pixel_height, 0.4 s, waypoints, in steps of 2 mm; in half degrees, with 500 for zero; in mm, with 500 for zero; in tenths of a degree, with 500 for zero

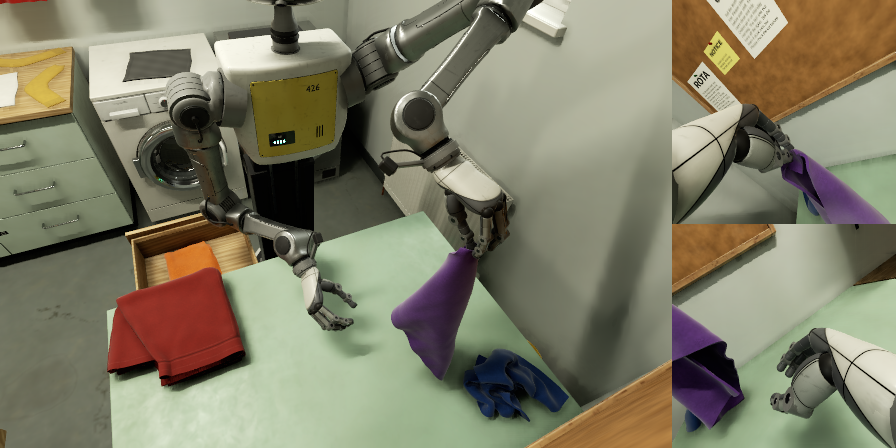R 71 837 440, 87 41 -26, -28 0 -96, 34, tips 15 26 134, 25 76 135, 6 76 135, -11 77 131. L 254 483 387, 24 94 -24, -67 34 66, 0, tips 19 -52 133, 26 -66 137, 6 -65 133, -11 -61 131. Base. Camera 1748, 3 75 66, 100 -5 0

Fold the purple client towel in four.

R356311457499502497495t501505499i500496500m500498500r500499500 L470243632500500500500t505463476i495530486m500505498r500499500 B500500500
